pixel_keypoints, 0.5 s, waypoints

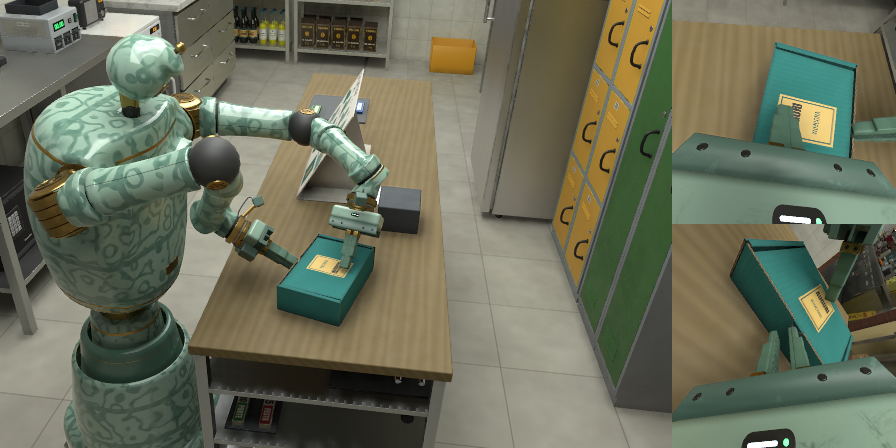R -106 86 1403, 83 52 21, 43 -35 -83, 14. L 21 87 1352, -25 96 -13, -93 -21 29, 0. Base. Camera 858, 4 -85 -52

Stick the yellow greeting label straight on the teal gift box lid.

R410517500452559500457553500 L505478512487552510496555510 B500500500
